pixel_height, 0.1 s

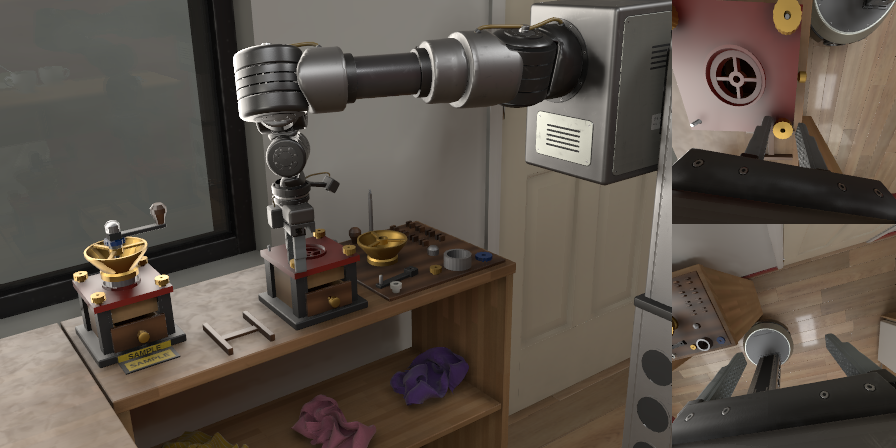R 531 306 1769, 0 100 0, 85 0 52, 110. L -101 545 1287, 0 100 0, 35 0 -94, 34. Base. Camera 674, -2 35 94, 100 5 0

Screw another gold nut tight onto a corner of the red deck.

R568073368 L296260130500500500505 B500500500
